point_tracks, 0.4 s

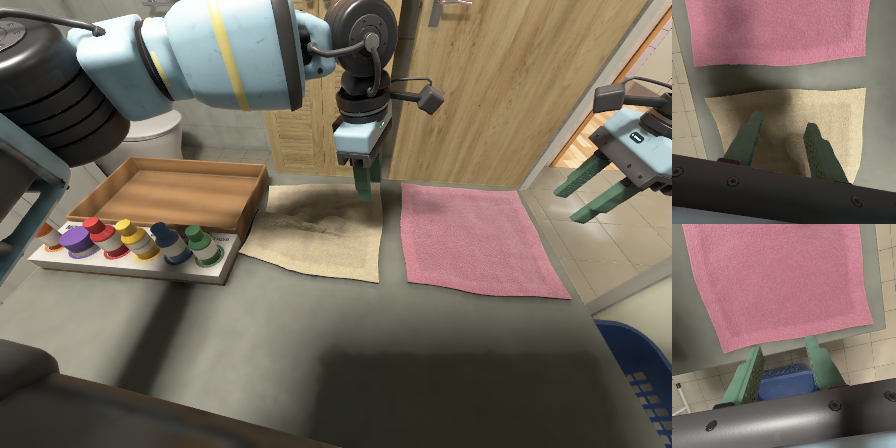R 368 -34 391, -21 62 76, 11 -75 65, 46. L 58 -66 429, 16 69 71, -40 70 -59, 46. Base. Head 11 49. Camera 377, 0 -66 -75
0: (666.1, 131.7, 0.300)
1: (584.4, 216.8, 0.370)
2: (563.2, 187.2, 0.412)
10: (363.3, 113.7, 0.345)
11: (362.8, 196.3, 0.410)
12: (375.2, 172.6, 0.449)
base: (0.000, 0.000, 0.000)
head: (0.199, 0.852)

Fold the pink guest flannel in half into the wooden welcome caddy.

0: (635.2, 140.5, 0.328)
1: (564.5, 218.1, 0.397)
2: (546.5, 190.1, 0.440)
10: (414.9, 129.1, 0.356)
11: (413.9, 206.6, 0.420)
12: (412.1, 181.5, 0.463)
head: (0.197, 0.852)
